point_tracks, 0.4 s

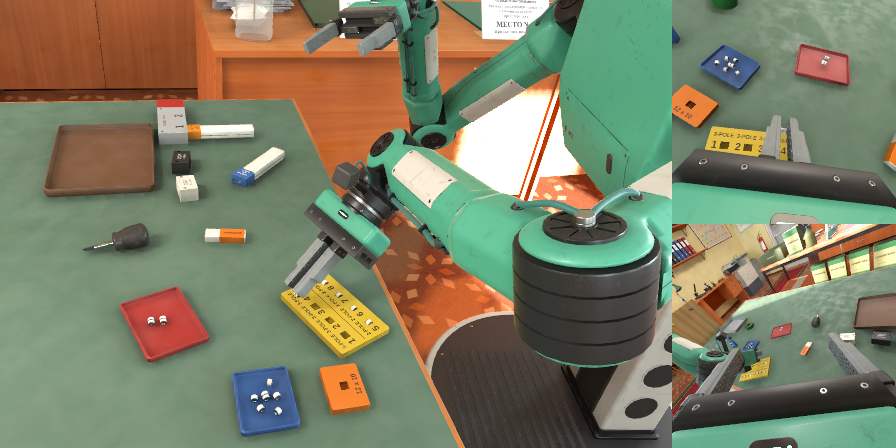R 1 -280 936, -64 59 -48, -71 -22 67, 110. L -48 78 787, -65 76 -1, -60 -50 63, 9. Camera 568, 10 -82 -57
0: (382.1, 12.6, 0.994)
1: (366.6, 45.7, 0.892)
2: (308.0, 44.4, 0.980)
10: (357.5, 213.5, 0.788)
11: (292.3, 276.3, 0.796)
12: (304.6, 288.7, 0.778)

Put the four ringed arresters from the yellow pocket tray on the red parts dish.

0: (382.1, 12.6, 0.994)
1: (366.5, 45.6, 0.892)
2: (307.9, 44.3, 0.980)
10: (303.0, 223.7, 0.754)
11: (229.2, 277.9, 0.771)
12: (235.1, 290.9, 0.752)
